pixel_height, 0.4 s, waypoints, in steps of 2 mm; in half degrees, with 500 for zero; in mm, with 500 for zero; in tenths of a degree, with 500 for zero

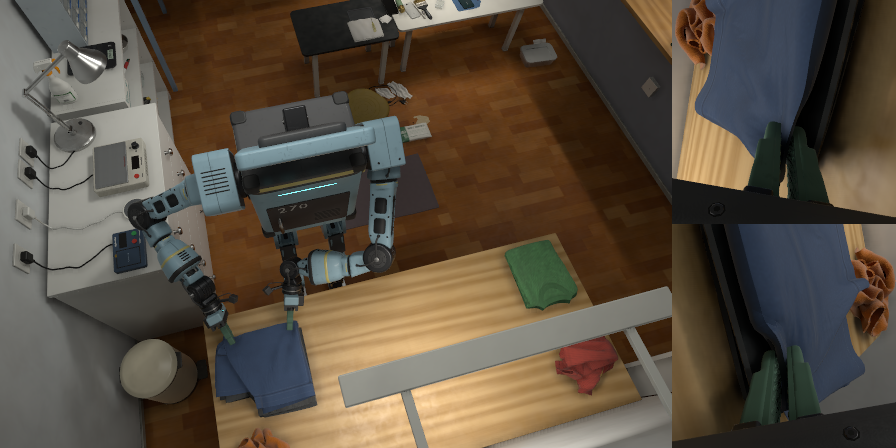R -368 1574 321, 44 57 -70, 13 -81 -57, 7. L -171 1578 371, -6 57 -82, -14 81 57, 8. Base. Camera 2414, 0 90 44, 100 1 0

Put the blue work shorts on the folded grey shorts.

R231339422499499500515 L289325421500499500514 B500500500
